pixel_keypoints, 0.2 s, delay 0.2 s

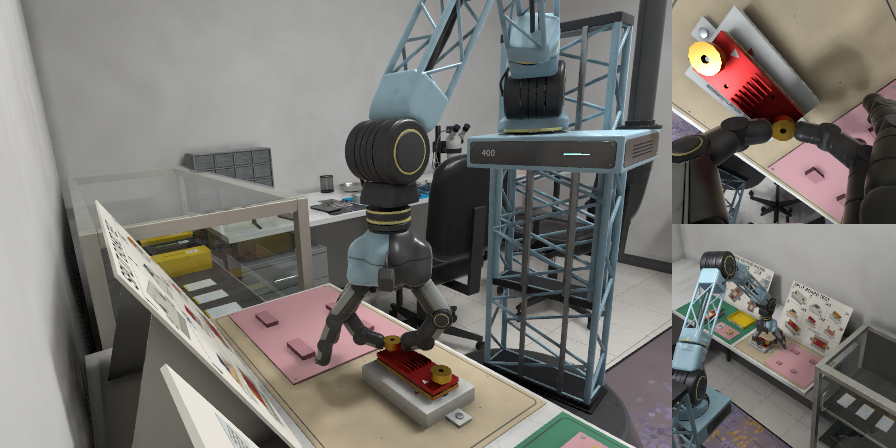R 81 176 599, 6 97 23, -97 0 22, 20, tips 0 -24 157, 30 95 176, 0 19 159, -30 96 176. Camera 357, -6 -97 -24

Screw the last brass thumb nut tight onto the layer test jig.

R554564495562688485551677505t500505498i500499500m500491496r500498501
